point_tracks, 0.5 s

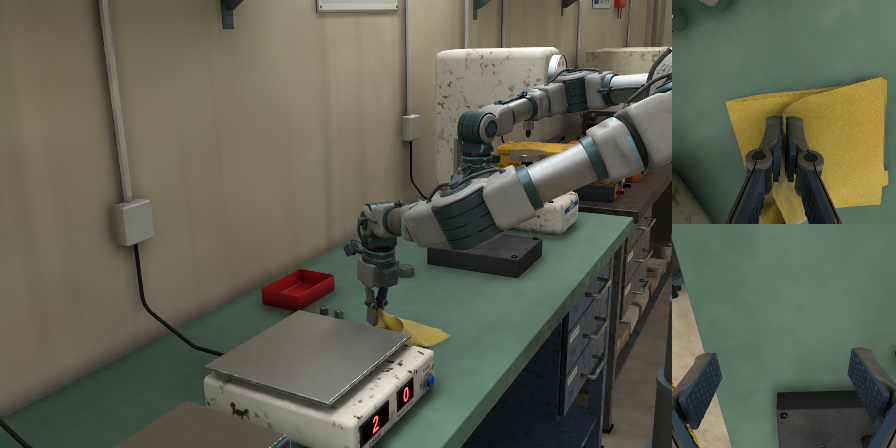R 307 7 1526, 4 96 27, -84 -11 53, 96. L 82 192 1447, -3 93 38, 84 -18 51, 2. Base. Camera 622, -4 -96 -27
0: (475.9, 172.3, 1.493)
1: (500.9, 229.2, 1.495)
2: (450.6, 223.2, 1.556)
10: (377.4, 263.5, 1.401)
11: (378.7, 314.4, 1.452)
12: (369.9, 317.1, 1.441)
base: (0.000, 0.000, 0.000)

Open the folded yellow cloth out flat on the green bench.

0: (476.0, 172.2, 1.494)
1: (500.9, 229.1, 1.495)
2: (450.7, 223.2, 1.556)
10: (375.1, 265.7, 1.407)
11: (378.0, 317.3, 1.455)
12: (368.5, 320.5, 1.441)
